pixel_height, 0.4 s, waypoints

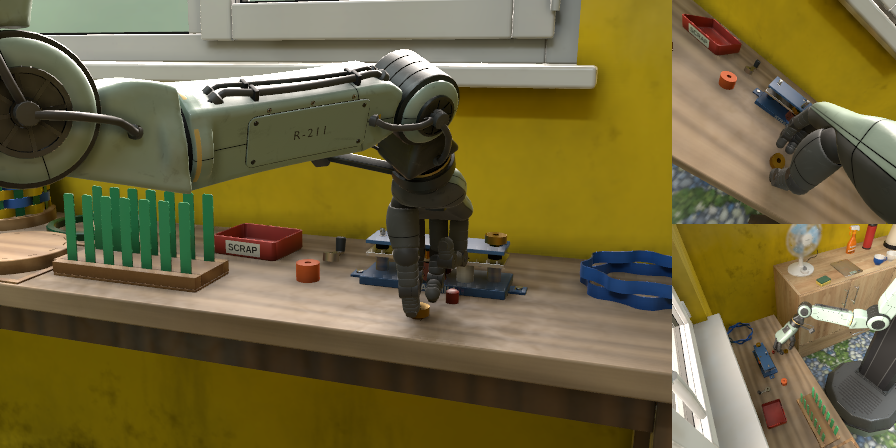R 93 274 813, 0 100 0, 35 0 94, 36, tips 19 29 149, 31 83 150, 8 84 150, -13 48 79. Camera 304, 0 23 97, 100 0 0

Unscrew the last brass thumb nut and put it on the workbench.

R453238082500543500499t500500500i500500500m500500500r500500500
